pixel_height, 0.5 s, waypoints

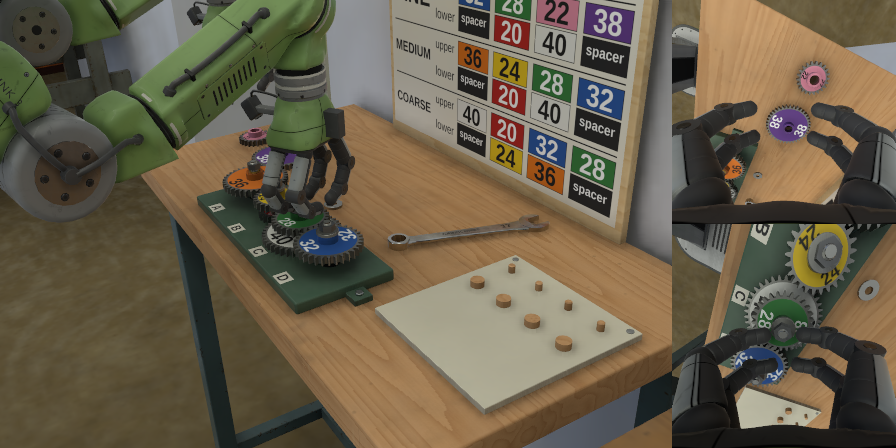R -57 405 807, 0 100 0, 54 0 84, 24, tips 19 -20 131, 18 20 131, -18 15 129, -18 -15 129. L -185 360 1155, 0 100 0, 65 0 76, 55, tips 18 35 135, 18 -36 135, -18 -35 135, -18 35 135. Base. Camera 466, -3 47 88, 100 7 0

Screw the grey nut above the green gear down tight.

R310201061500359500498t500501500i500499500m500504501r500496502 L238094106500500500501t500500500i500500501m500500500r500500500
